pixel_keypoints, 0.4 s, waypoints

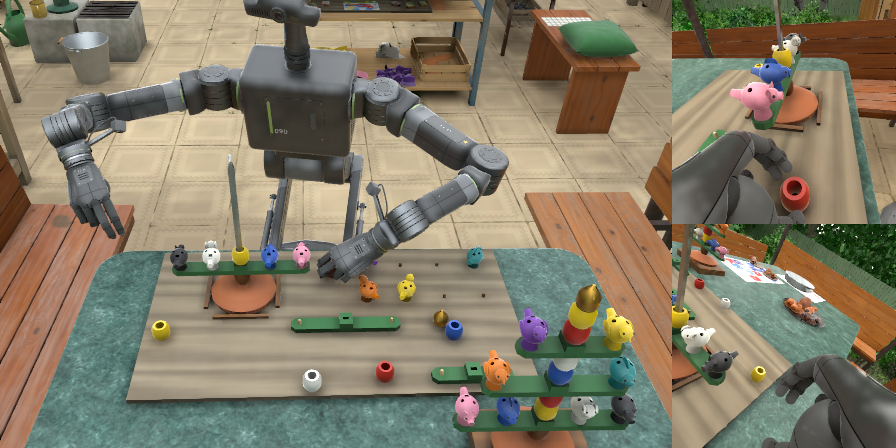R -465 3 1284, 21 82 54, 38 44 -81, 45, tips 15 17 124, 24 76 125, 6 77 125, -10 40 66, -22 39 60. L -1 94 1403, -28 40 87, 84 -33 43, 41, tips 15 -20 124, 24 -77 125, 6 -76 124, -10 -41 65, -21 -39 59. Base. Camera 999, 2 -78 -63

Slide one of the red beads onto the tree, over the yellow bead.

R255427500t500500500i500500500m500500500r500500500l500500500 L513534508505558504489567510t501485498i499511499m500510499r500501499l501500499 B500500500
